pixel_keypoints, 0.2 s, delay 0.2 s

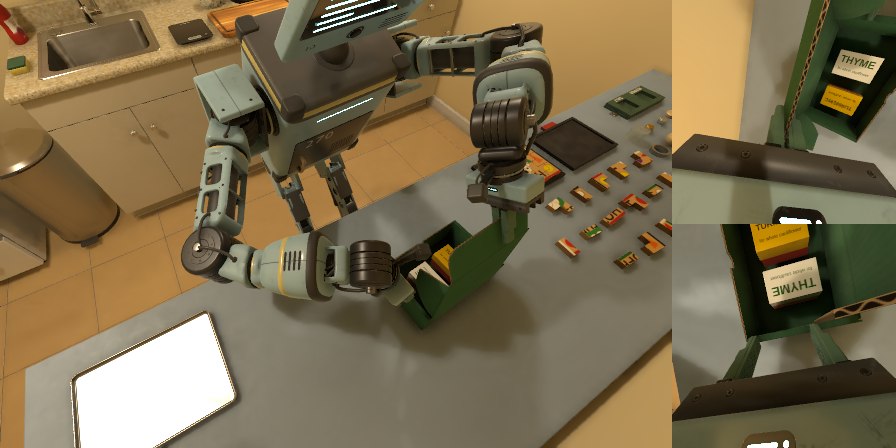R 136 133 683, 38 31 87, 55 68 -49, 69. L 312 20 563, 30 83 47, -47 -30 83, 2. Base. Camera 1584, -2 -57 -82

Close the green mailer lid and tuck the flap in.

R546576521545566520572615517 L648435563666522498673523503 B500500500
